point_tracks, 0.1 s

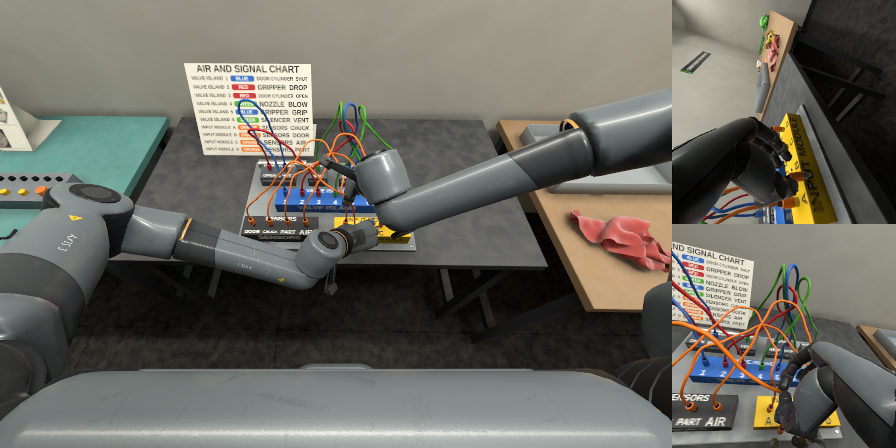R 28 -65 631, -36 48 80, 39 -70 60, 0, tips 17 37 107, 24 51 109, 6 45 63, -14 42 56. L 57 36 706, -9 -6 99, -97 23 -7, 24, tips 17 -27 124, 25 -67 125, 6 -67 124, -14 -67 121. Base. Head 0 57. Camera 713, 0 -54 -84
0: (370.2, 162.3, 0.535)
1: (345.1, 198.3, 0.625)
2: (348.2, 193.0, 0.637)
3: (0.017, 0.037, 0.107)
4: (0.024, 0.051, 0.109)
5: (0.006, 0.045, 0.063)
6: (-0.014, 0.042, 0.056)
10: (365.2, 242.1, 0.587)
11: (348.2, 238.3, 0.704)
12: (364.1, 234.4, 0.708)
13: (0.017, -0.027, 0.124)
14: (0.025, -0.067, 0.125)
15: (0.006, -0.067, 0.124)
16: (-0.014, -0.067, 0.121)
base: (0.000, 0.000, 0.000)
head: (-0.001, 0.999)

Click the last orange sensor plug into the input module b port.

0: (370.2, 162.3, 0.535)
1: (345.1, 198.3, 0.625)
2: (348.2, 192.9, 0.637)
3: (0.018, 0.043, 0.105)
4: (0.023, 0.045, 0.105)
6: (-0.013, 0.042, 0.056)
10: (364.5, 240.6, 0.592)
11: (347.8, 237.8, 0.710)
12: (363.4, 234.0, 0.713)
15: (0.006, -0.067, 0.125)
16: (-0.015, -0.067, 0.121)
